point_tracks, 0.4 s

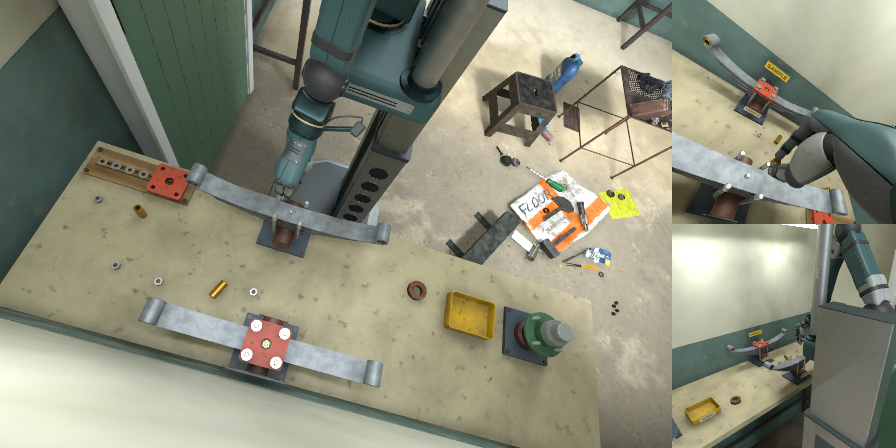R -92 -70 706, -16 39 91, -48 77 -42, 2, tips 16 33 124, 16 57 126, 7 44 66. Base. Camera 866, 21 -36 -91
0: (293.9, 157.2, 0.597)
1: (293.9, 185.8, 0.710)
2: (288.2, 193.6, 0.701)
3: (0.016, 0.033, 0.124)
4: (0.016, 0.057, 0.126)
5: (0.007, 0.044, 0.066)
base: (0.000, 0.000, 0.000)

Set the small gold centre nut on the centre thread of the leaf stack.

0: (292.2, 168.8, 0.634)
1: (292.2, 194.5, 0.747)
2: (287.3, 201.4, 0.739)
3: (0.017, 0.039, 0.122)
4: (0.017, 0.051, 0.124)
5: (0.006, 0.044, 0.066)
base: (0.001, 0.000, 0.000)
